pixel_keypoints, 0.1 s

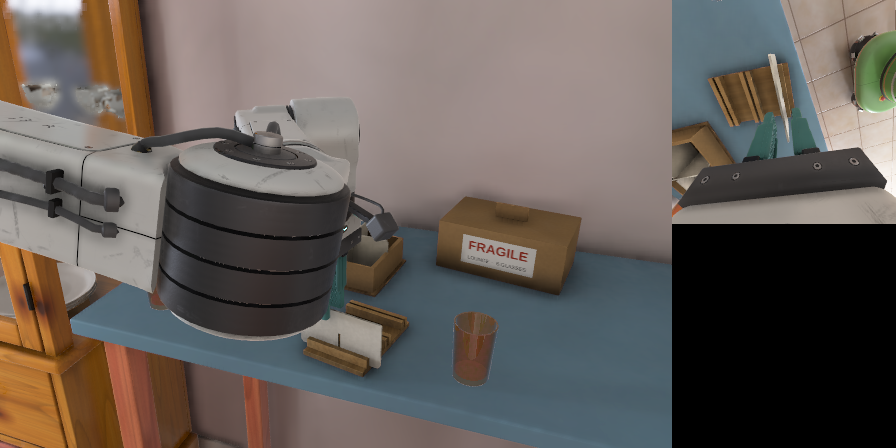R -12 101 731, 0 92 39, -52 34 -78, 24. Base. Camera 461, 0 -92 -39

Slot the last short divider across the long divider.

R489504508498618508480642508 B500500500
